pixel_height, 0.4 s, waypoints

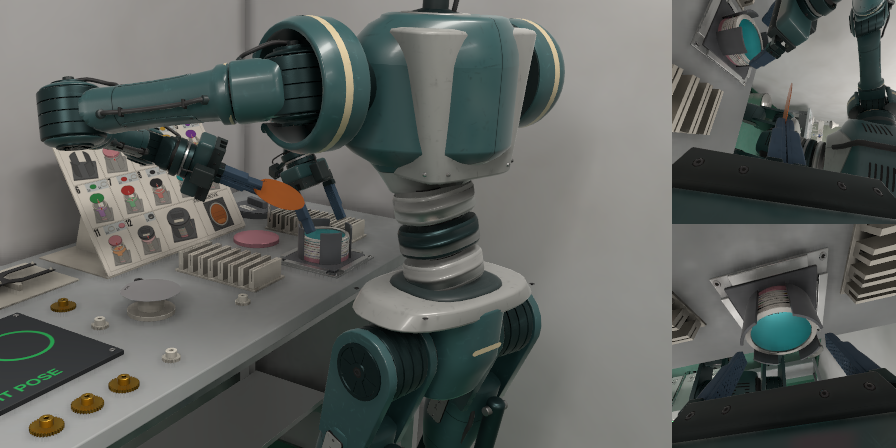R -6 446 1511, 41 88 -24, 50 0 86, 110. L -134 344 1364, 92 36 12, 38 -90 -23, 0. Base. Camera 533, 1 29 96, 100 -4 0

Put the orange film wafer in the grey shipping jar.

R325179171520500534500 L256186186493500489500 B500500500
